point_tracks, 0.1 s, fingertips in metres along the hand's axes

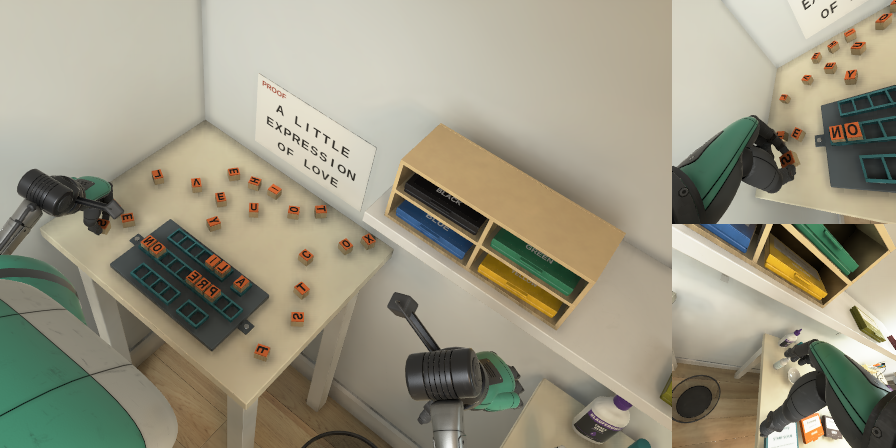R 169 236 858, -13 62 77, 87 -30 39, 96, tips 15 -12 123, 21 106 124, 4 106 125, -13 107 122, -28 104 102. L -447 -3 1211, -14 62 77, -20 75 -64, 7, tips 15 -30 124, 16 -60 125, 7 -44 67, -10 -40 59, -21 -39 54. Base. Camera 1060, 13 -62 -77
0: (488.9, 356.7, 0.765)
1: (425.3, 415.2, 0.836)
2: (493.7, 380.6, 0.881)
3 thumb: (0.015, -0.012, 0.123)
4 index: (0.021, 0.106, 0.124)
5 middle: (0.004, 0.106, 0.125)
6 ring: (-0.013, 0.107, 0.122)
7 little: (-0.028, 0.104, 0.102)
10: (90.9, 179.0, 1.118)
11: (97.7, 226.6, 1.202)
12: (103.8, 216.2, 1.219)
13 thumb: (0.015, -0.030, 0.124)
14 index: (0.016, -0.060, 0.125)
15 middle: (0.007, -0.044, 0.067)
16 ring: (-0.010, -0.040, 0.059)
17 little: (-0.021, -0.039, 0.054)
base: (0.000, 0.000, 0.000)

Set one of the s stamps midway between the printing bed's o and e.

0: (488.8, 356.6, 0.765)
1: (425.2, 415.0, 0.836)
2: (493.6, 380.5, 0.881)
10: (106.2, 184.1, 1.114)
11: (110.9, 229.7, 1.200)
12: (119.0, 223.5, 1.212)
13 thumb: (0.016, -0.043, 0.120)
14 index: (0.017, -0.049, 0.121)
15 middle: (0.007, -0.044, 0.065)
16 ring: (-0.010, -0.041, 0.056)
17 little: (-0.021, -0.040, 0.052)
